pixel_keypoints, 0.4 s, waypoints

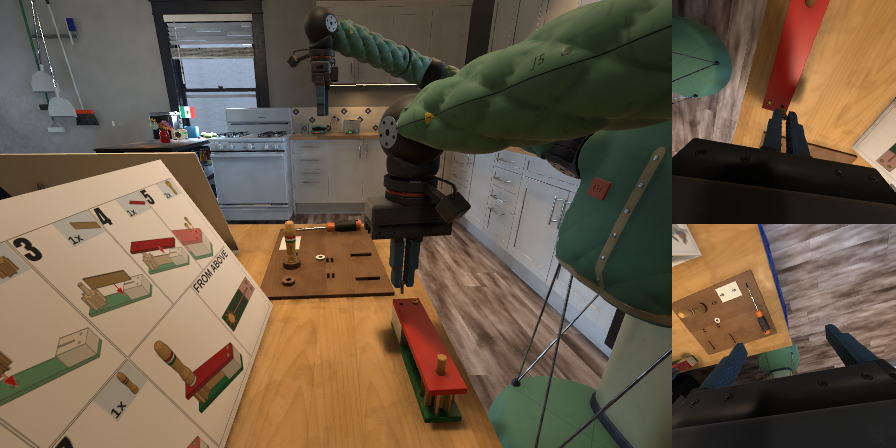R -37 -321 863, 1 94 34, 6 -34 94, 110. L 99 79 450, 0 94 34, -99 5 -13, 8. Camera 327, -1 -94 -34

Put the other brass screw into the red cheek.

R485261500484331500488331500 L572473504559588505572587504
